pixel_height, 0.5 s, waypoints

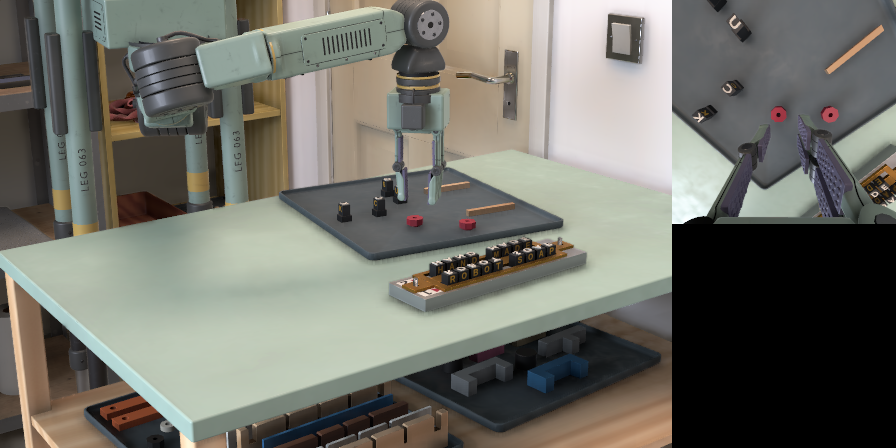R 114 466 1603, 1 100 -1, 96 -1 -27, 35. Base. Camera 534, -1 31 95, 100 2 0

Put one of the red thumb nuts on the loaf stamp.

R414188064501496500500 B500500500
